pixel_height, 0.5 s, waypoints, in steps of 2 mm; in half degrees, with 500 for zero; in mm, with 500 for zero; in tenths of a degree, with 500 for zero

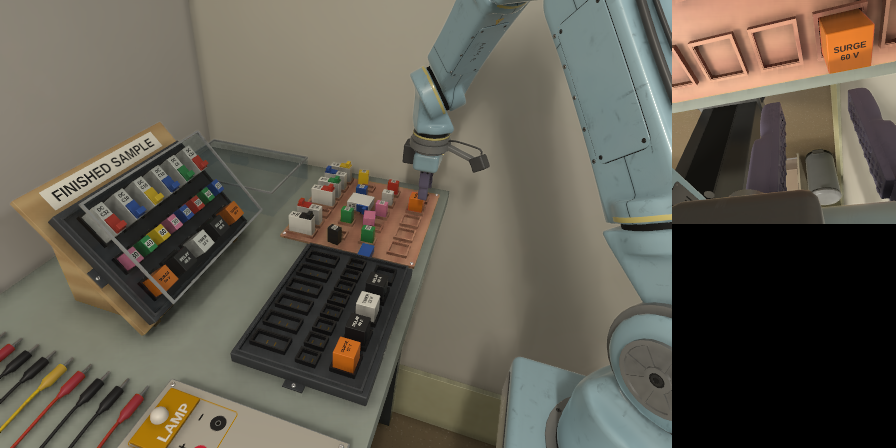R 169 422 719, 0 100 0, 35 0 94, 38. Base. Camera 1351, 1 57 82, 100 -1 0

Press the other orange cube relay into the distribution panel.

R426187461500500500500
